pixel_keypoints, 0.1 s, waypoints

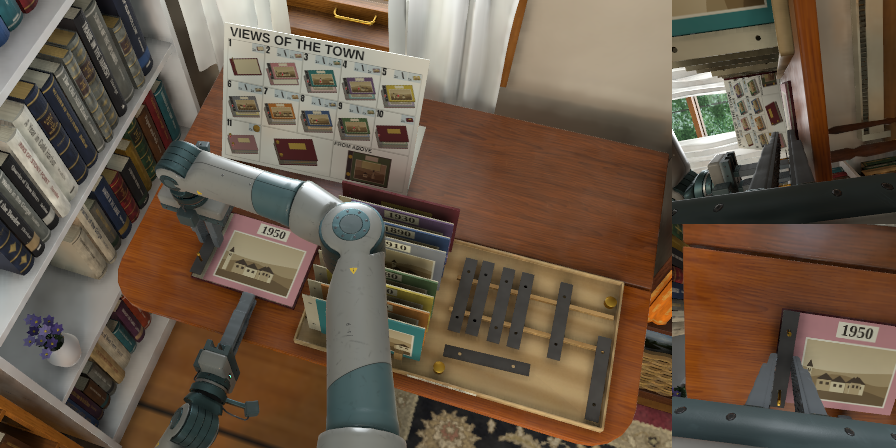R -256 27 1462, 5 49 87, 94 27 -21, 23. L -172 152 1397, 30 -80 51, 1 54 84, 12. Base. Camera 1305, -4 -49 -87

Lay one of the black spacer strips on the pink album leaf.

R363478507364517507387528506 L389696501413620500411609500 B500500500
